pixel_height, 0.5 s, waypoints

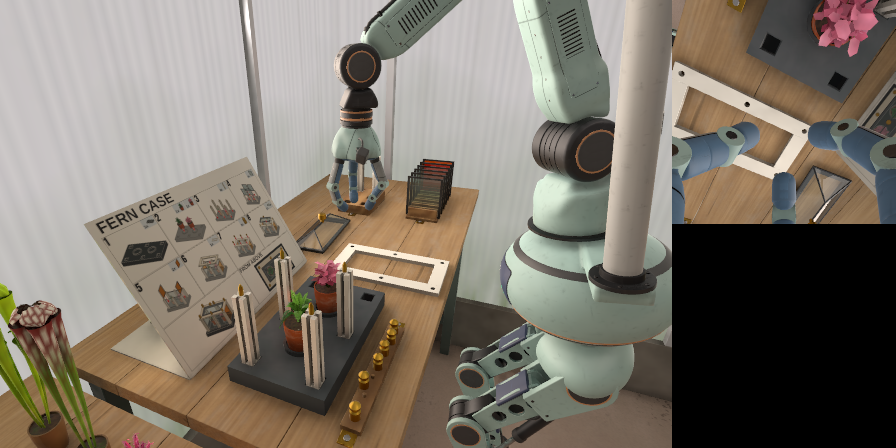R 33 283 724, -1 100 -1, -90 0 44, 39, tips 0 -28 146, 24 14 147, -24 14 147. Base. Camera 504, -1 42 91, 100 2 0

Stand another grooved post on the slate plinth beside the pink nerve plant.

R365169224501499500501t500500500i500500500m499500500 B500500500
